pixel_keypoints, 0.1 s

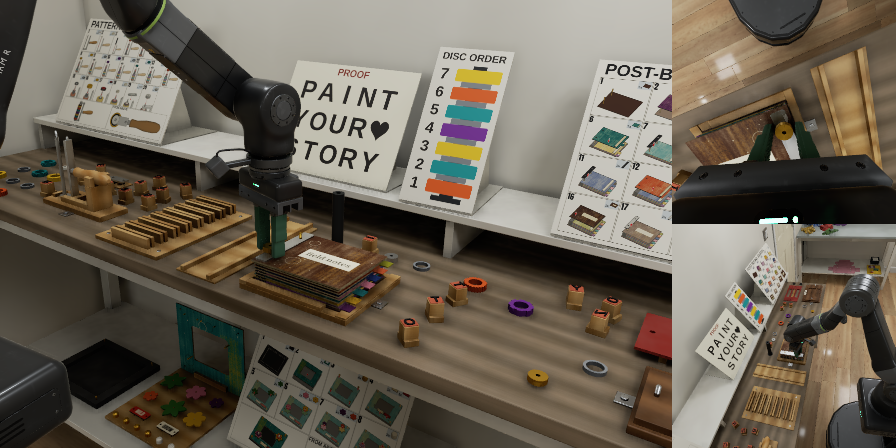R -105 34 975, -3 93 37, -64 -30 71, 31. Base. Camera 462, 2 -93 -37

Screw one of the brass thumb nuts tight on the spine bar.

R433424501448534511421526490 B500500500
